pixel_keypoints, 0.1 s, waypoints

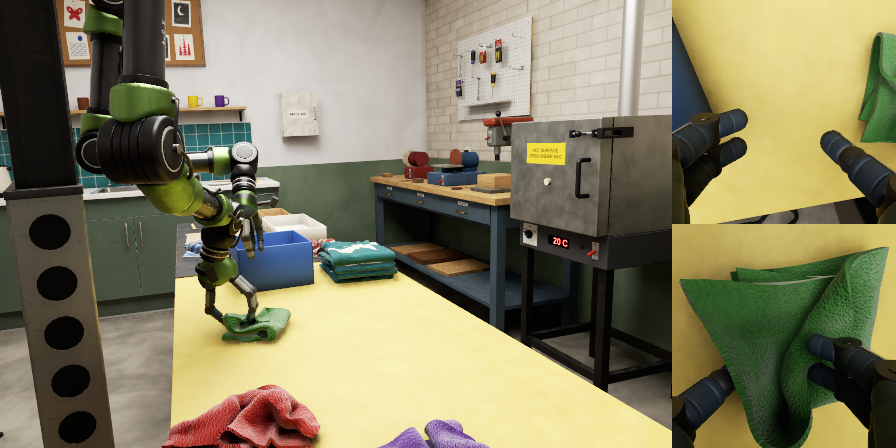R -217 210 1131, 41 90 14, 91 -39 -13, 38, tips 0 -31 146, 12 24 147, -12 25 147. L -212 65 1289, 14 97 20, -4 20 -98, 53, tips 0 36 146, 12 -34 147, -12 -34 147. Base. Camera 1227, -4 -98 -17

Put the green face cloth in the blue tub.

R376566500387644500413628499t500498500i500508500m500507500 L409468500414543497421531503t500500500i500500500m500499500 B500500500
